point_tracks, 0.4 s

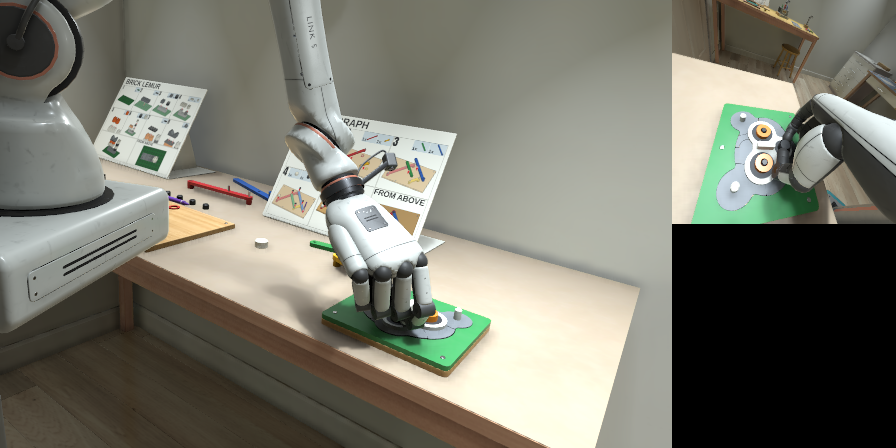R 90 144 732, 11 92 36, 49 26 -83, 5, tips 24 48 153, 25 85 155, 9 63 90, -14 61 80, -31 59 73. Base. Camera 369, 9 -95 -30
0: (389.8, 246.6, 0.689)
1: (390.9, 317.0, 0.743)
2: (401.1, 324.3, 0.722)
3: (0.024, 0.048, 0.153)
4: (0.025, 0.085, 0.155)
5: (0.009, 0.063, 0.090)
6: (-0.014, 0.061, 0.080)
7: (-0.031, 0.059, 0.073)
base: (0.000, 0.000, 0.000)

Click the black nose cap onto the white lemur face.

0: (387.5, 255.2, 0.693)
1: (389.5, 325.5, 0.744)
2: (397.5, 331.5, 0.728)
3: (0.027, 0.067, 0.145)
4: (0.029, 0.066, 0.146)
5: (0.009, 0.064, 0.089)
6: (-0.015, 0.060, 0.080)
7: (-0.031, 0.059, 0.072)
